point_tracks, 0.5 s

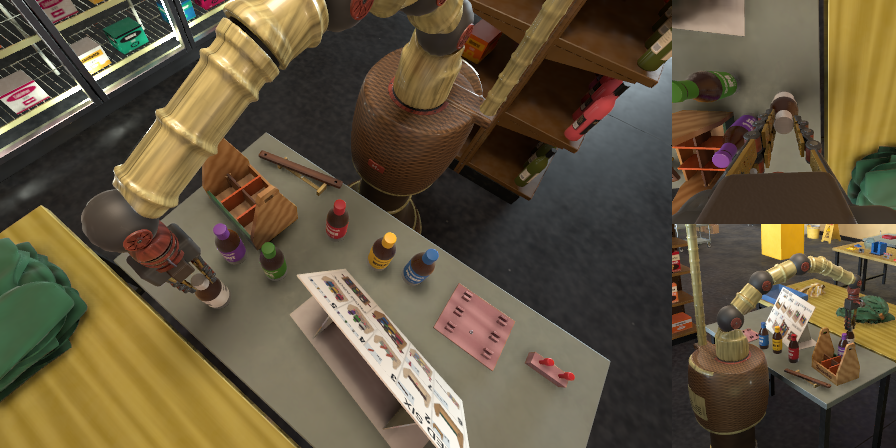R -294 118 643, -6 44 90, -66 66 -37, 29. Base. Camera 812, 6 -44 -89
0: (172.4, 259.8, 0.535)
1: (205.7, 270.2, 0.652)
2: (186.7, 287.0, 0.634)
base: (0.000, 0.000, 0.000)

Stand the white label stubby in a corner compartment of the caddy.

0: (156.3, 243.3, 0.503)
1: (188.5, 262.4, 0.614)
2: (180.1, 269.5, 0.606)
